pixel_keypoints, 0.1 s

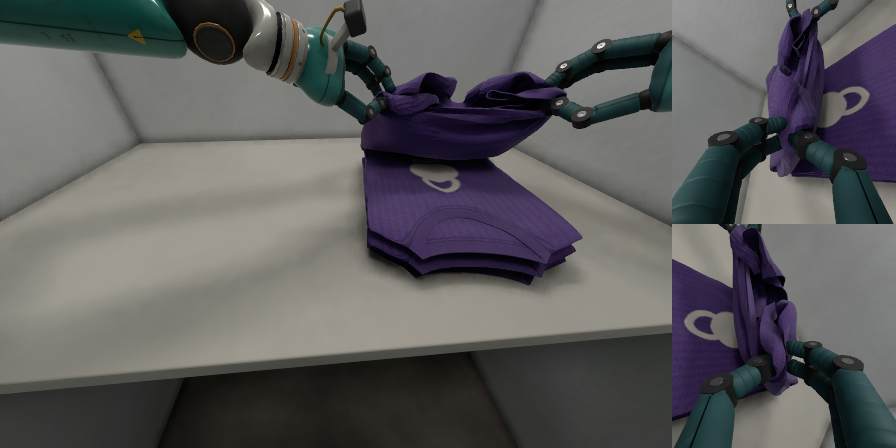R 315 -188 325, -59 -19 79, 30 -95 -1, 2, tips 0 -10 144, 12 9 145, -12 9 145. L 72 -201 349, 81 -3 59, 6 100 -4, 0, tips 0 10 144, 12 -5 145, -12 -7 145. Base. Head 10 38. Camera 246, 0 -79 -62

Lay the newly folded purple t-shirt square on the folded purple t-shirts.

R867272486715324489718306489t500511495i500492497m500492497 L478270490545326493545306491t500489495i500507497m500508496 B500500500
